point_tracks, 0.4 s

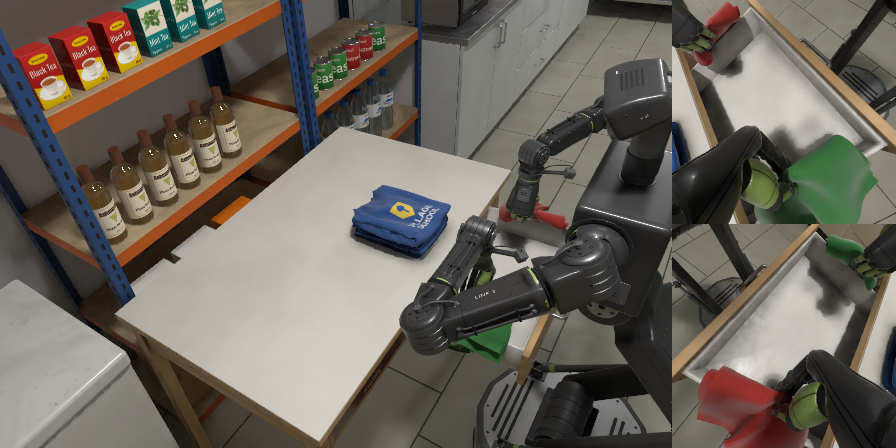R 578 -24 1567, 37 37 85, -45 88 -19, 4, tips 14 30 125, 22 48 125, 4 48 126, -13 48 122, -27 49 109. L 360 195 1343, -20 94 26, -53 11 -84, 5, tips 15 -26 125, 21 -46 124, 5 -46 125, -13 -47 121, -28 -49 109. Base. Camera 1872, -10 -76 -64
0: (525.8, 198.4, 1.465)
1: (529.7, 211.5, 1.569)
2: (526.7, 218.4, 1.565)
3: (0.014, 0.030, 0.125)
4: (0.022, 0.048, 0.125)
5: (0.004, 0.048, 0.126)
6: (-0.013, 0.048, 0.122)
7: (-0.027, 0.049, 0.109)
10: (488.7, 255.6, 1.311)
11: (474.0, 300.1, 1.332)
12: (477.1, 297.8, 1.353)
13: (0.015, -0.026, 0.125)
14: (0.021, -0.046, 0.124)
15: (0.005, -0.046, 0.125)
16: (-0.013, -0.047, 0.121)
17: (-0.028, -0.049, 0.109)
base: (0.000, 0.000, 0.000)

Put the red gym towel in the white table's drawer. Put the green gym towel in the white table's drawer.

0: (523.5, 204.8, 1.466)
1: (527.3, 217.8, 1.571)
2: (524.7, 223.8, 1.567)
3: (0.020, 0.070, 0.107)
4: (0.018, 0.029, 0.115)
5: (0.005, 0.038, 0.120)
6: (-0.012, 0.047, 0.122)
10: (490.0, 256.3, 1.329)
11: (475.8, 300.1, 1.351)
12: (478.2, 298.3, 1.368)
13: (0.019, -0.065, 0.109)
14: (0.018, -0.029, 0.115)
15: (0.005, -0.038, 0.120)
17: (-0.027, -0.049, 0.109)
